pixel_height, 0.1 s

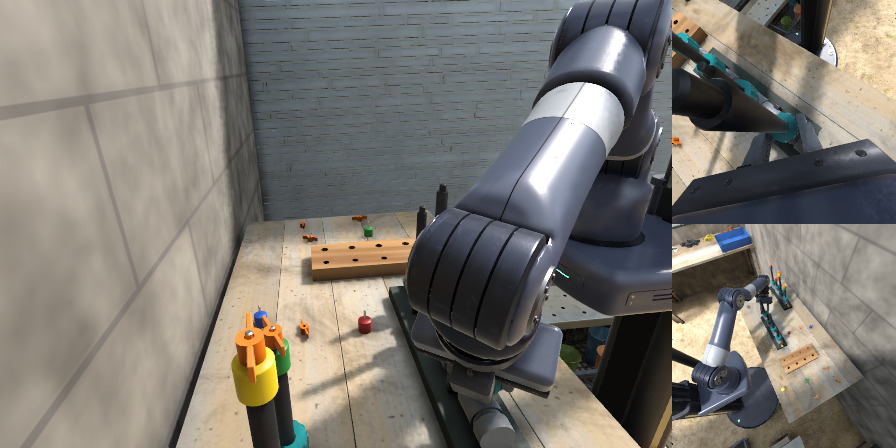R 148 307 306, 30 83 48, 85 0 -52, 36. Base. Camera 401, -1 39 92, 100 4 0

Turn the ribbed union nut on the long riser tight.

R483370094500539501492
